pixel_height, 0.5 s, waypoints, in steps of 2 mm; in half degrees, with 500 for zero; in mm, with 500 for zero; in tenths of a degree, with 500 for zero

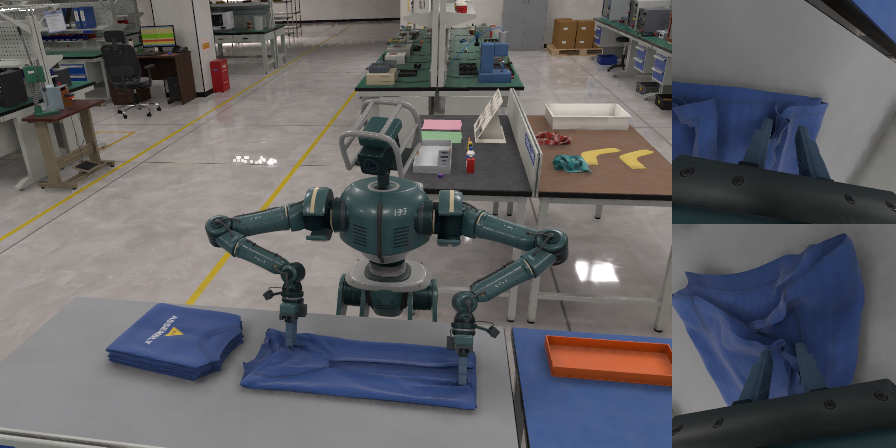R -183 1037 1455, -7 93 -36, 17 37 91, 30. L 300 1042 1255, -10 85 -53, -15 -53 -83, 30. Base. Camera 1875, -2 41 91, 100 4 0

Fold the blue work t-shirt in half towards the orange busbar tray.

R290323444517492498500 L462355444520492499500
